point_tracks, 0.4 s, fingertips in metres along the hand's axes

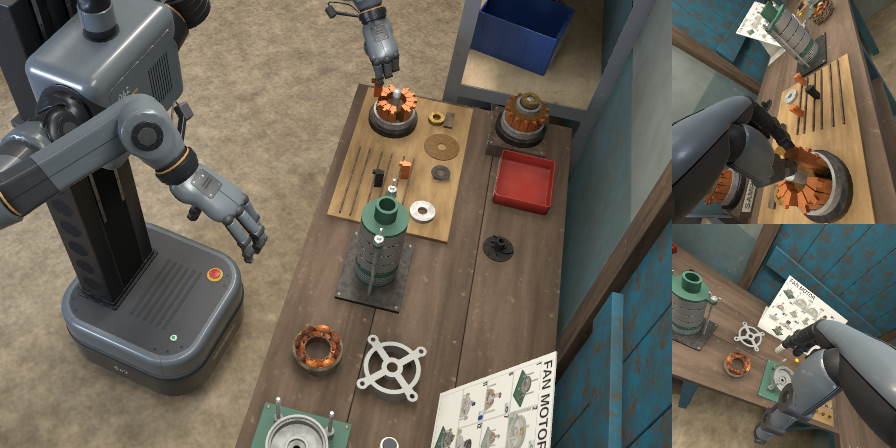R -177 6 1180, -5 60 80, 91 36 -20, 96, tips 17 -13 122, 29 106 123, 6 107 125, -18 107 121. L 108 -345 1748, 17 63 76, -29 -71 64, 1, tips 16 -32 123, 24 -55 125, 6 -45 63, -14 -43 56. Base. Camera 2143, 5 -60 -80
0: (219.3, 178.3, 1.084)
1: (193.0, 213.8, 1.192)
2: (256.8, 239.6, 1.169)
3 thumb: (0.017, -0.013, 0.122)
4 index: (0.029, 0.106, 0.123)
5 middle: (0.006, 0.107, 0.125)
6 ring: (-0.018, 0.107, 0.121)
10: (374.3, 36.6, 1.656)
11: (379.1, 75.3, 1.755)
12: (382.0, 80.5, 1.741)
13 thumb: (0.016, -0.032, 0.123)
14 index: (0.024, -0.055, 0.125)
15 middle: (0.006, -0.045, 0.063)
16 ring: (-0.014, -0.043, 0.056)
base: (0.000, 0.000, 0.000)

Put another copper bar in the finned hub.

0: (219.3, 178.8, 1.084)
1: (193.0, 214.3, 1.192)
2: (256.8, 240.1, 1.169)
10: (374.8, 36.8, 1.663)
11: (379.7, 75.3, 1.761)
12: (382.4, 80.3, 1.748)
13 thumb: (0.018, -0.041, 0.121)
14 index: (0.023, -0.047, 0.122)
15 middle: (0.006, -0.045, 0.064)
16 ring: (-0.013, -0.043, 0.056)
